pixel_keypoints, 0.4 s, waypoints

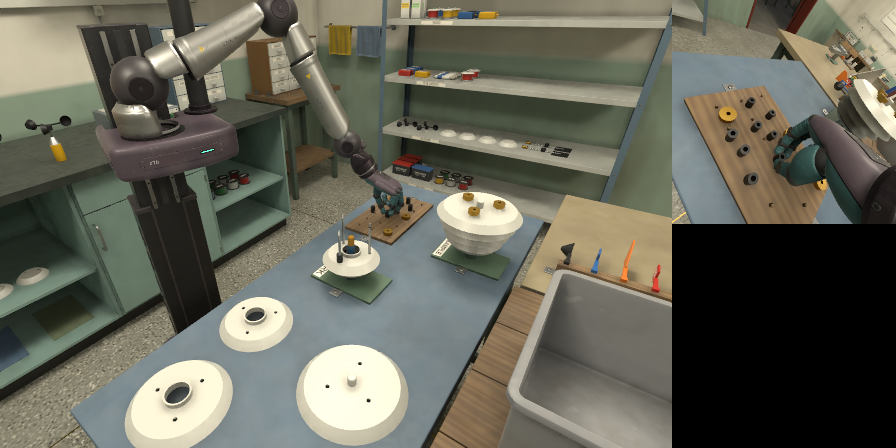R 151 -41 1116, 3 85 52, 99 5 -14, 6, tips 15 37 124, 23 57 125, 7 59 125, -9 40 60, -21 39 55. Base. Camera 577, -3 -86 -51

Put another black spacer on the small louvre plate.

R550397440545457443552457443t500506498i499497499m500497499r500501497l500501497 B500501500
